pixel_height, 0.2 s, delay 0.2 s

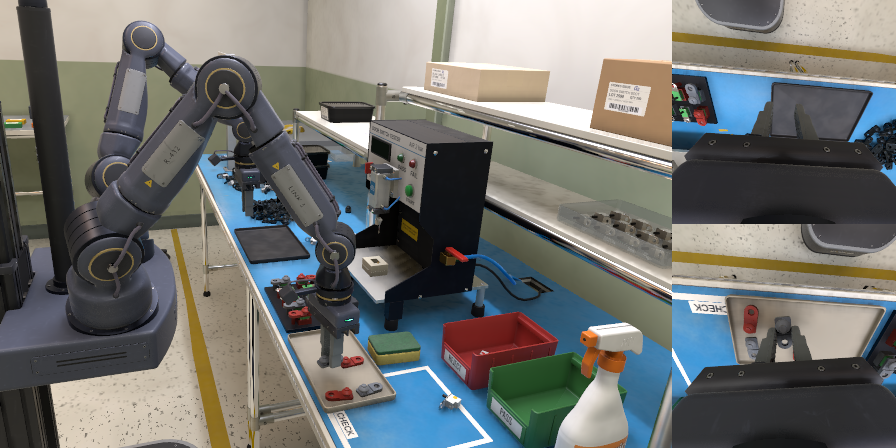R 17 569 859, 0 100 0, -49 0 87, 21. L -220 469 1395, 0 100 0, -34 0 94, 30. Base. Camera 622, 2 34 94, 100 -5 0

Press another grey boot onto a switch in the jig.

R325322066499507501479 L247208153500500500500 B500500500
